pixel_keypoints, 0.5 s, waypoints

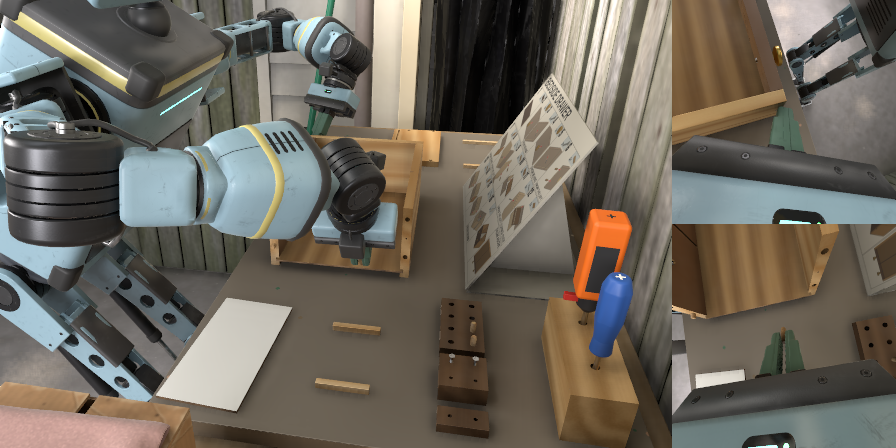R 37 49 861, 11 51 85, 98 7 -17, 6. L -45 -182 1248, -37 93 -5, -78 -28 55, 0. Base. Camera 551, 0 -89 -46

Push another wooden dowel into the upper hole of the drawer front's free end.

R426521514442509530454511531 L499300500475373500482376500
